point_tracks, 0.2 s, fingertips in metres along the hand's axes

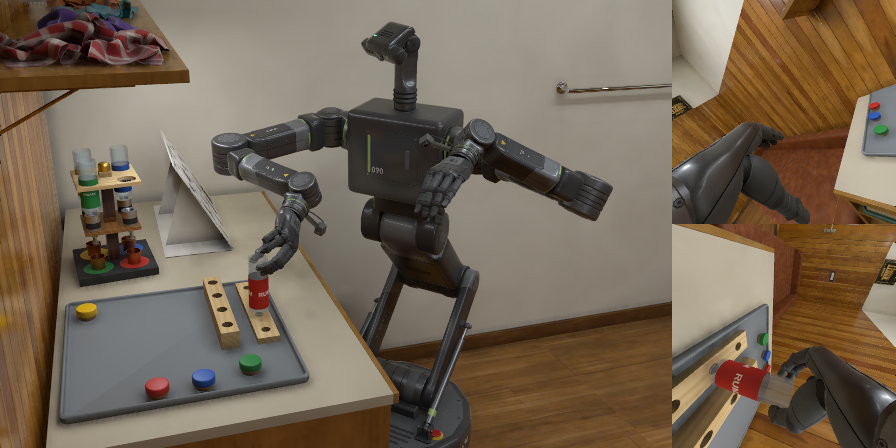R -172 89 1602, -77 63 -12, 42 35 -84, 39, tips 15 19 124, 24 73 125, 6 73 125, -10 40 62, -21 40 56. L 193 -19 1452, -26 96 -7, 43 18 89, 96, tips 15 12 123, 21 -106 124, 4 -106 125, -13 -107 122, -28 -104 102. Base. Camera 1665, 1 -93 -38
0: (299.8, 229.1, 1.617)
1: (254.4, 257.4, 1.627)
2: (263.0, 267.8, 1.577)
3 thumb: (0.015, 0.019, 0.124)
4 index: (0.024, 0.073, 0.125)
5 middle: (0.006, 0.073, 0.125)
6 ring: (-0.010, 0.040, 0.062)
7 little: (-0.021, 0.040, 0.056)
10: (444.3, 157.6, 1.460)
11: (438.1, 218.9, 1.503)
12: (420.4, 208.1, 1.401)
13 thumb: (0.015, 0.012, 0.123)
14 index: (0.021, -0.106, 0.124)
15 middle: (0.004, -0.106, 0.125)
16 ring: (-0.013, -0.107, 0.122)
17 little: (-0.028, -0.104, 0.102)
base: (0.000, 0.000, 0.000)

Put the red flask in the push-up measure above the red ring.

0: (299.9, 229.0, 1.617)
1: (255.5, 258.5, 1.620)
2: (261.9, 266.3, 1.583)
3 thumb: (0.017, 0.040, 0.120)
4 index: (0.023, 0.063, 0.123)
5 middle: (0.006, 0.062, 0.122)
6 ring: (-0.010, 0.040, 0.059)
7 little: (-0.021, 0.040, 0.055)
